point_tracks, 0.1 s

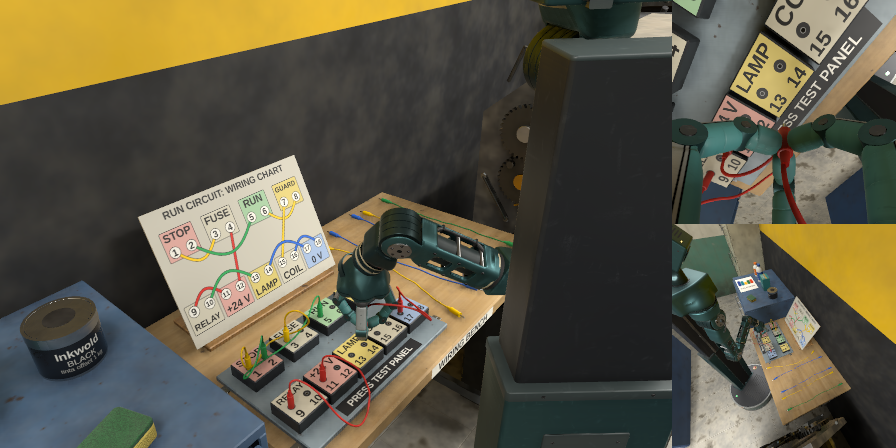R 52 197 965, 3 87 49, 79 28 -55, 7, tips 0 -11 133, 11 6 135, -11 6 135. Base. Camera 757, -4 -87 -48
0: (362.8, 275.5, 0.907)
1: (357.2, 325.8, 0.973)
2: (369.3, 331.5, 0.958)
3: (0.000, -0.011, 0.133)
4: (0.011, 0.006, 0.135)
5: (-0.011, 0.006, 0.135)
base: (0.000, 0.000, 0.000)

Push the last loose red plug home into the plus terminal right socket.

0: (339.8, 281.8, 0.899)
1: (337.6, 333.3, 0.962)
2: (346.6, 337.1, 0.952)
3: (0.000, -0.008, 0.131)
4: (0.005, 0.001, 0.130)
5: (-0.004, 0.002, 0.130)
